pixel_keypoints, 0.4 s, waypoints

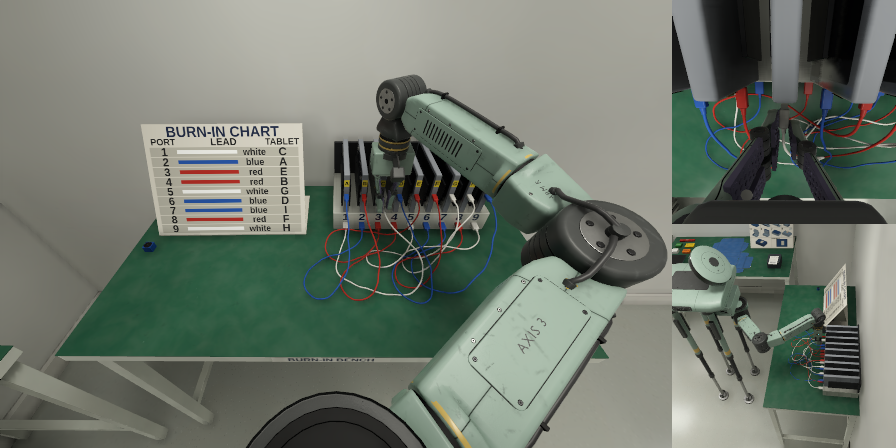R 120 -54 656, 0 73 69, 100 0 0, 11. Base. Head 0 43. Camera 1353, 0 -73 -69

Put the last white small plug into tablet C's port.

R553397514542462513550462513 B500500500
